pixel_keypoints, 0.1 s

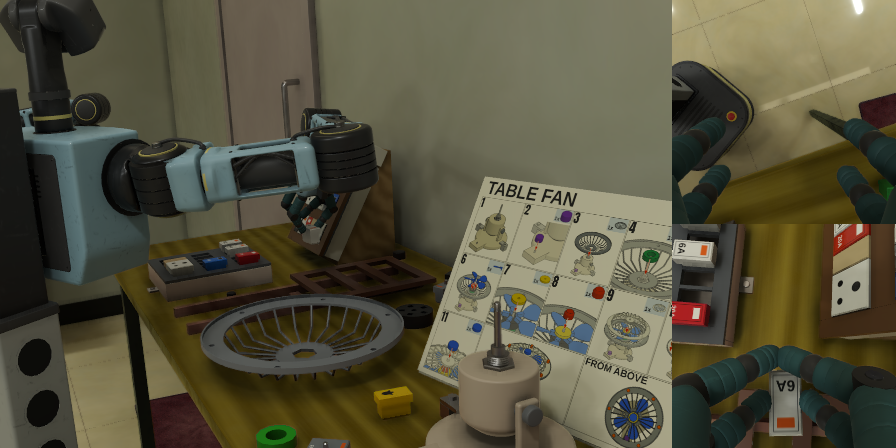R -60 -7 1584, -15 78 61, 88 -18 45, 0, tips 19 -9 127, 19 3 125, -19 18 130, -19 -16 130. L -563 -33 1721, -20 96 21, -7 -23 97, 77, tips 19 47 131, 19 -46 131, -19 -47 131, -19 47 131. Base. Camera 481, -6 -97 -23

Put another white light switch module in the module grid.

R451417516430494503437491507t500497502i500505503m500489497r500510497 L250396500248469498237482502t500500500i500500500m500500500r500499500 B500500500
